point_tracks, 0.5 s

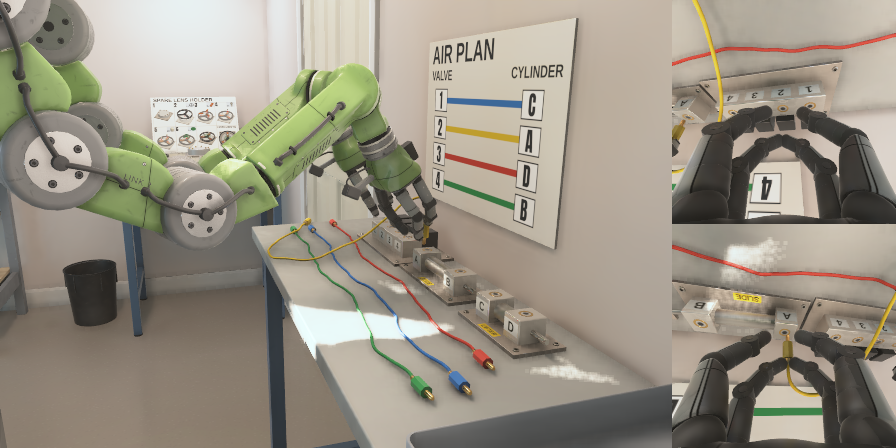R 140 0 942, 45 78 43, -46 -21 86, 25, tips 18 -21 146, 18 19 146, -18 13 147, -18 -4 147. L 88 -43 1112, 50 83 26, -10 -24 96, 26, tips 18 21 146, 18 -21 147, -18 -6 145, -18 3 144. Base. Camera 321, -1 -97 -24
0: (388.1, 165.1, 0.890)
1: (424.5, 226.1, 0.922)
2: (409.1, 220.5, 0.961)
3: (0.018, -0.021, 0.146)
4: (0.018, 0.019, 0.146)
5: (-0.018, 0.013, 0.147)
6: (-0.018, -0.004, 0.147)
10: (349.6, 150.3, 1.080)
11: (376.9, 199.3, 1.134)
12: (380.8, 204.0, 1.089)
13: (0.018, 0.021, 0.146)
14: (0.018, -0.021, 0.147)
15: (-0.018, -0.006, 0.145)
16: (-0.018, 0.003, 0.144)
base: (0.000, 0.000, 0.000)

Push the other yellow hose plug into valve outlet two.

0: (384.7, 173.0, 0.888)
1: (425.9, 230.7, 0.921)
2: (409.8, 225.0, 0.961)
4: (0.018, 0.022, 0.146)
5: (-0.018, -0.034, 0.111)
6: (-0.018, 0.040, 0.108)
15: (-0.018, 0.034, 0.115)
16: (-0.018, -0.036, 0.113)
